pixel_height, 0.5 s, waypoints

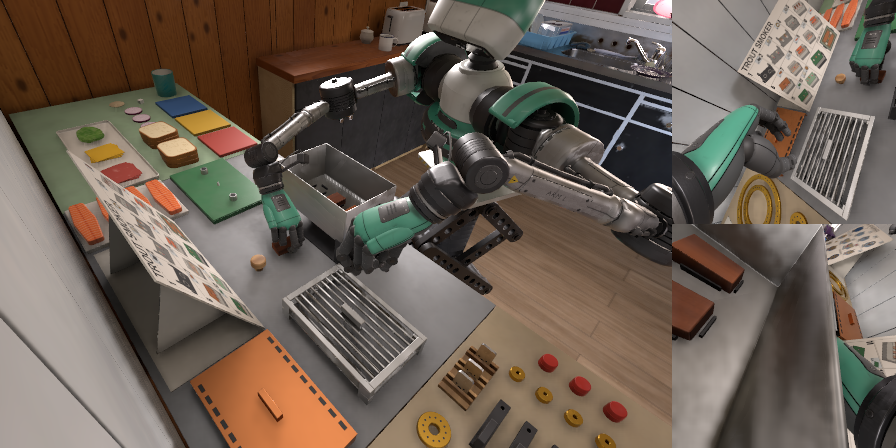R -72 616 642, 0 100 1, 55 1 -83, 34, tips 15 16 124, 24 64 126, 6 66 126, -10 40 66, -21 39 60. L 83 404 380, 1 100 -1, 100 -1 4, 30, tips 15 -24 124, 24 -69 125, 6 -69 125, -10 -40 66, -21 -39 59. Base. Camera 638, 5 65 76, 100 -7 0

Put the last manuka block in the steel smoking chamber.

R289235042500500500481t502532492i498487495m499484493r500500495l501501496 L370263234i500500500m500500500r500500499l500500499 B500500500
